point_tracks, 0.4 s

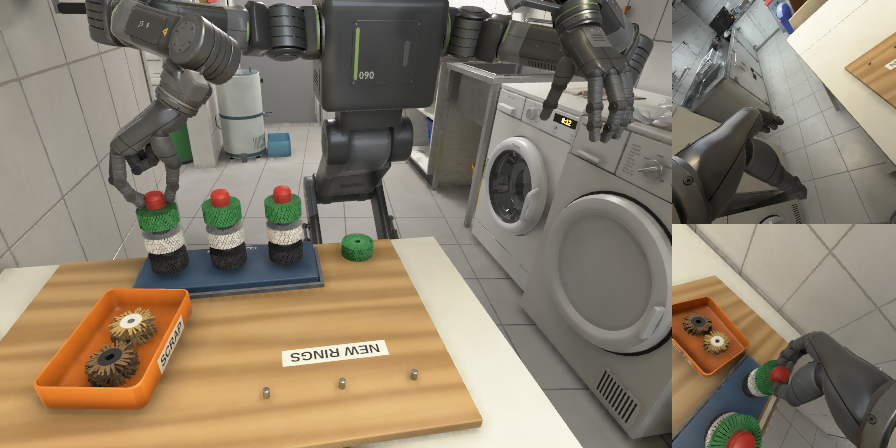R -273 -42 581, -1 87 49, -95 14 -26, 24, tips 14 26 124, 23 66 125, 6 65 125, -10 41 56, -22 42 51. L 370 -160 616, -1 87 50, -20 -49 85, 96, tips 15 12 123, 21 -106 124, 4 -106 125, -13 -107 122, -28 -104 102. Base. Camera 421, 1 -87 -49
0: (132.4, 113.5, 0.522)
1: (168.2, 192.8, 0.587)
2: (136.2, 196.4, 0.575)
3: (0.014, 0.026, 0.124)
4: (0.023, 0.066, 0.125)
5: (0.006, 0.065, 0.125)
6: (-0.010, 0.041, 0.056)
7: (-0.022, 0.042, 0.051)
10: (595.2, 37.8, 0.556)
11: (545.2, 112.6, 0.665)
12: (597.9, 132.3, 0.566)
13: (0.015, 0.012, 0.123)
14: (0.021, -0.106, 0.124)
15: (0.004, -0.106, 0.125)
16: (-0.013, -0.107, 0.122)
17: (-0.028, -0.104, 0.102)
base: (0.000, 0.000, 0.000)

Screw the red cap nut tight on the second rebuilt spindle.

0: (132.2, 113.7, 0.523)
1: (165.7, 186.9, 0.607)
2: (138.1, 202.9, 0.558)
3: (0.014, 0.020, 0.123)
4: (0.024, 0.072, 0.125)
5: (0.006, 0.072, 0.125)
6: (-0.010, 0.040, 0.060)
7: (-0.021, 0.040, 0.055)
10: (594.7, 37.3, 0.556)
11: (544.8, 112.2, 0.665)
12: (597.5, 131.8, 0.566)
